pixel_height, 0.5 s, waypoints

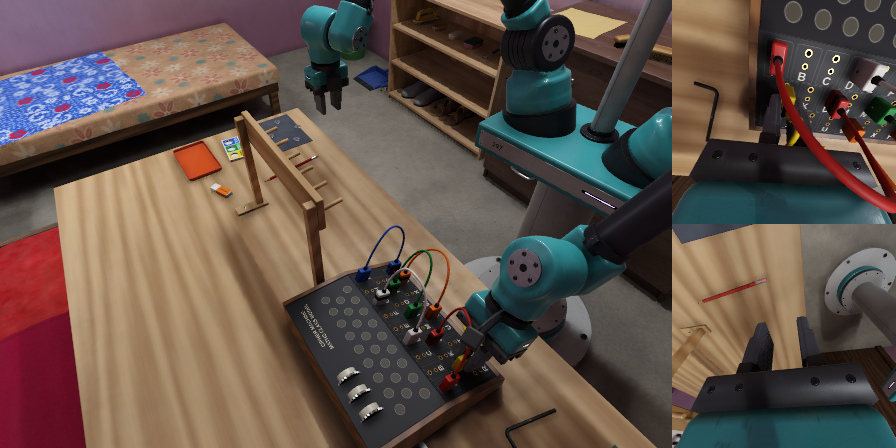R -47 530 960, -1 100 -1, 87 1 50, 32. L 179 618 310, -40 89 -22, -50 -1 87, 11. Camera 689, -4 71 71, 100 5 0

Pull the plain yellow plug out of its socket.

L476346096500500500489
